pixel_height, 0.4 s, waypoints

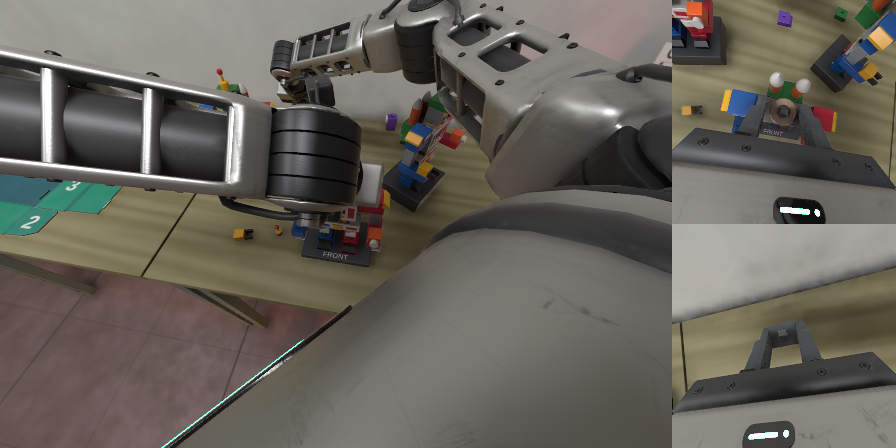R -74 378 647, 11 79 60, 98 0 -18, 33. L 5 275 247, 10 79 61, 99 1 -17, 46. Base. Head -36 57. Camera 452, 0 84 54, 100 0 0

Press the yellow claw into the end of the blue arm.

R309102103500467500490 L315185199493476500491 B500500500
